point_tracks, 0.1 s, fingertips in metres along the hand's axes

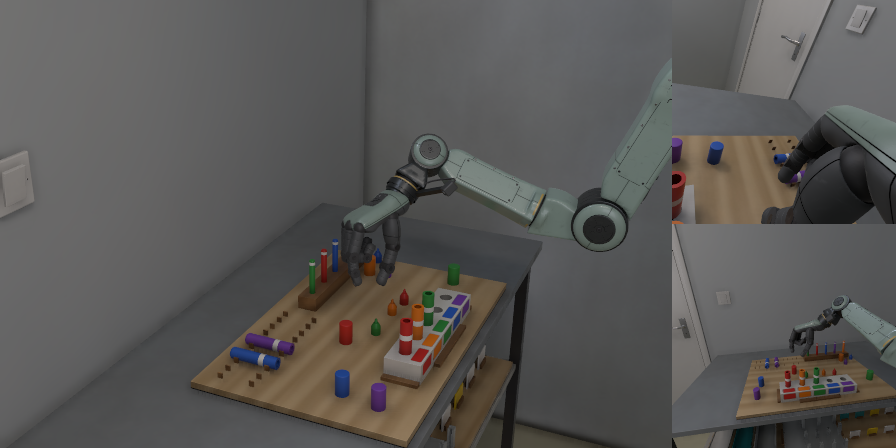R 62 97 1666, -6 100 8, -89 -2 -46, 17, tips 19 31 149, 20 82 151, 8 52 90, -14 48 80. Base. Camera 899, 0 -92 -39
0: (372.5, 210.9, 1.657)
1: (377.3, 275.2, 1.675)
2: (359.7, 275.3, 1.657)
3 thumb: (0.019, 0.031, 0.149)
4 index: (0.020, 0.082, 0.151)
5 middle: (0.008, 0.052, 0.090)
6 ring: (-0.014, 0.048, 0.080)
base: (0.000, 0.000, 0.000)

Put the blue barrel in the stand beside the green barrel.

0: (363.3, 218.8, 1.638)
1: (363.0, 282.0, 1.669)
2: (346.3, 282.5, 1.649)
3 thumb: (0.019, 0.030, 0.149)
4 index: (0.020, 0.082, 0.150)
5 middle: (0.007, 0.053, 0.089)
6 ring: (-0.014, 0.048, 0.079)
